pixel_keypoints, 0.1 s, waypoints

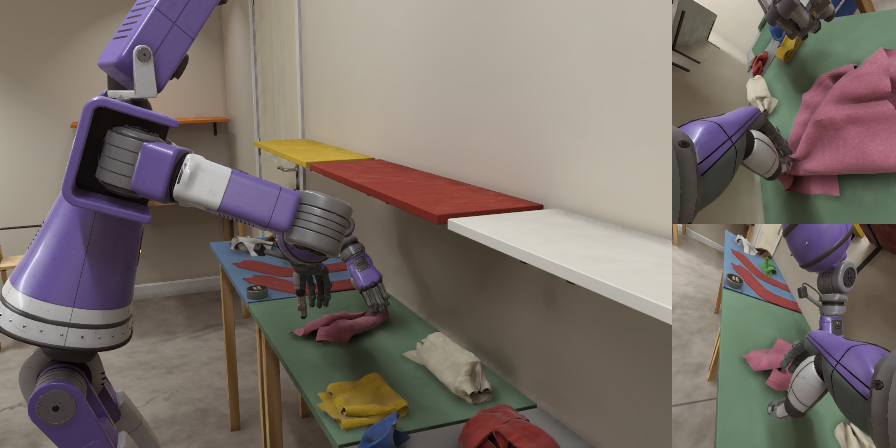R -61 188 1484, 3 97 23, 31 -23 92, 55, tips 15 12 124, 21 82 125, 4 82 125, -12 82 122. L 95 214 1633, 34 89 31, -32 -20 93, 0, tips 15 -41 122, 21 -55 125, 4 -55 124, -13 -51 121. Base. Camera 605, -2 -98 -22

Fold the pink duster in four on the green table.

R462546534459629531467611535t500500500i500500500m500500500r500500500 L521564500534623502539629498t501494498i500504499m500500500r500499500 B500500500
